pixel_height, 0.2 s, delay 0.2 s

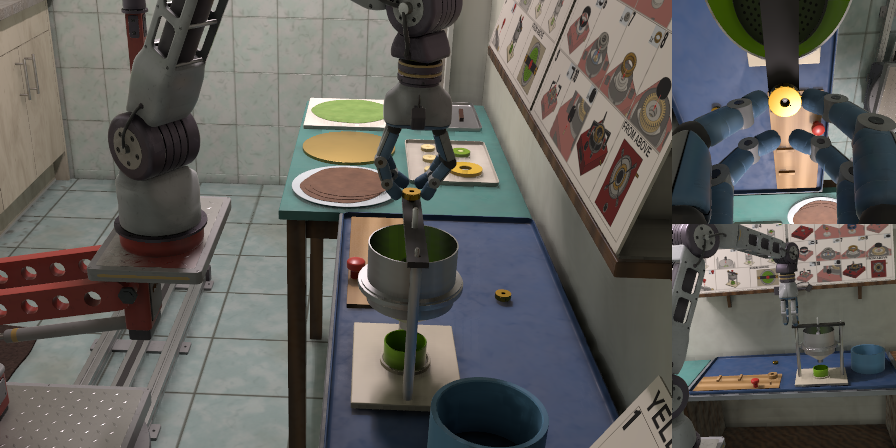R 116 430 1058, 0 100 0, -100 0 6, 24, tips 18 -19 146, 18 21 148, -18 11 144, -18 -11 144. Camera 675, 1 42 91, 100 -2 0

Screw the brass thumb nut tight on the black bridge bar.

R401186245501387500506t500497500i500503499m500508500r500491501
